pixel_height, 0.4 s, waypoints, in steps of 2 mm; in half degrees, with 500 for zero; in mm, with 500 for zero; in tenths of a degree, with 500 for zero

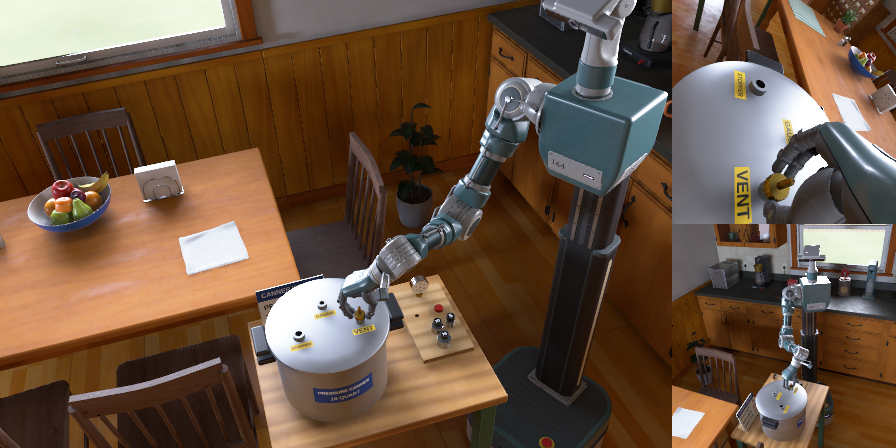R -42 1127 1024, 0 100 -1, -96 0 29, 27, tips 15 24 124, 24 66 125, 6 66 125, -11 43 56, -22 42 51. Base. Camera 2089, -6 63 77, 100 9 0

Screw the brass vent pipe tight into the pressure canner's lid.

R358312481500393501499t499501499i500500500m500501500r500499501l501499500 B500500500
